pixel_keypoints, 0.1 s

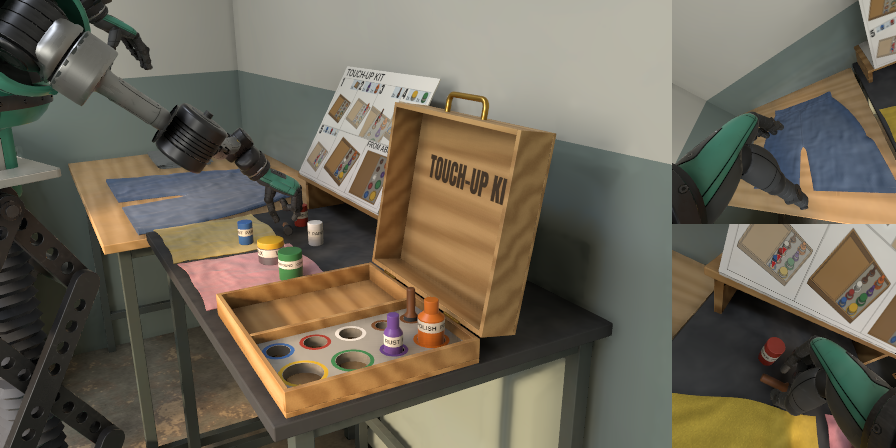R -121 -18 1579, 1 90 44, 98 -9 16, 16, tips 15 25 124, 15 68 125, 7 43 75, -10 40 66, -21 39 59. L -533 -403 1682, 4 95 31, -67 25 -70, 96, tips 15 12 123, 21 -106 124, 4 -106 125, -13 -107 122, -28 -104 102. Base. Camera 509, -3 -95 -31

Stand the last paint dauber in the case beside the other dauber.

R447419501444490501455489500t500506499i501496499m500500498r500500499l500500499 L286192500 B500500500
